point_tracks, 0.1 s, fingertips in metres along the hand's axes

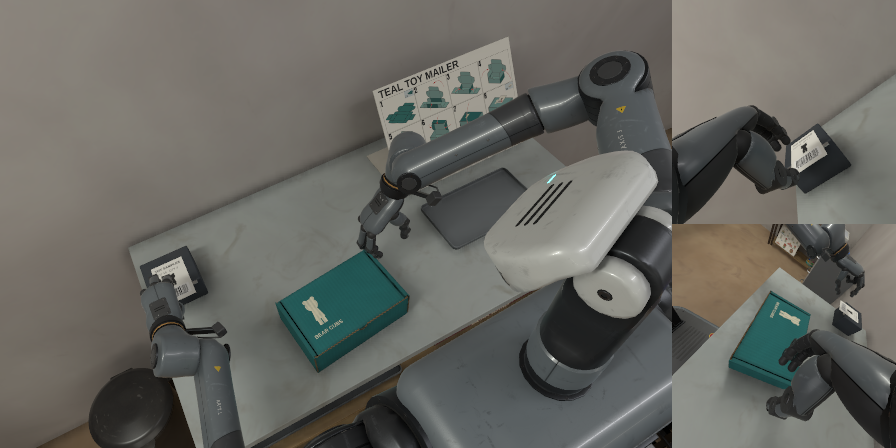R 117 39 1106, 33 54 78, -86 51 1, 52, tips 17 13 123, 27 81 124, 6 82 125, -13 40 67. L -356 161 1104, -20 15 97, 43 90 -5, 38, tips 17 -20 123, 26 -73 125, 6 -74 125, -13 -40 67. Base. Camera 1074, -7 -61 -79
0: (374.2, 209.9, 1.013)
1: (403.2, 232.5, 1.106)
2: (374.7, 249.4, 1.107)
3 thumb: (0.017, 0.013, 0.123)
4 index: (0.027, 0.081, 0.124)
5 middle: (0.006, 0.082, 0.125)
6 ring: (-0.013, 0.040, 0.067)
10: (162.9, 297.4, 0.988)
11: (175.7, 309.8, 1.103)
12: (164.5, 285.6, 1.105)
13 thumb: (0.017, -0.020, 0.123)
14 index: (0.026, -0.073, 0.125)
15 middle: (0.006, -0.074, 0.125)
16 ring: (-0.013, -0.040, 0.067)
base: (0.000, 0.000, 0.000)

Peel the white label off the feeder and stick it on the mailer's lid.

0: (374.2, 210.0, 1.013)
1: (403.3, 232.6, 1.106)
2: (374.7, 249.5, 1.106)
4 index: (0.027, 0.080, 0.124)
5 middle: (0.006, 0.082, 0.124)
10: (174.2, 314.3, 0.999)
11: (180.9, 315.3, 1.118)
12: (169.3, 291.6, 1.110)
13 thumb: (0.017, -0.019, 0.124)
14 index: (0.026, -0.074, 0.125)
